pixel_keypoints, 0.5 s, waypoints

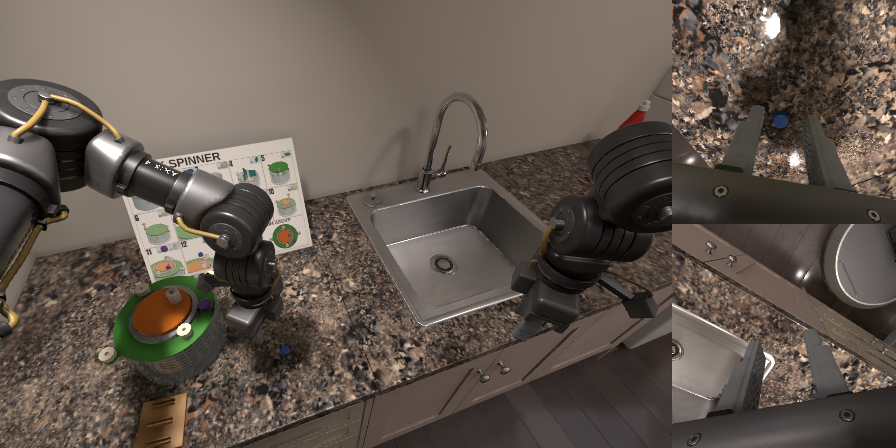R 297 155 509, 0 72 69, -45 62 -64, 35. L -143 205 631, -3 71 70, 36 -64 67, 34. Base. Camera 676, 0 -72 -69

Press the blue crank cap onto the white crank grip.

R720575502686622504683667498 L437618517451650513439685514 B500500500
